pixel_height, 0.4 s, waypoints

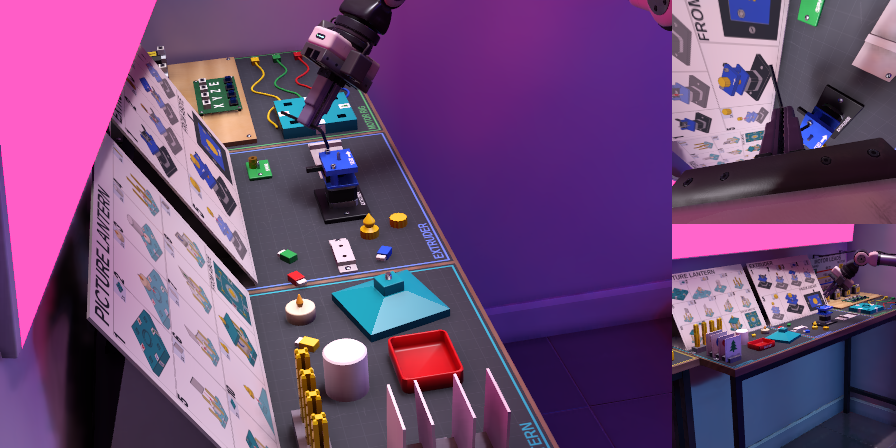R -81 642 1487, -52 74 -43, 56 68 48, 3. Camera 763, -3 48 88, 100 7 0

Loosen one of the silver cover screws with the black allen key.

R307122115500500500497
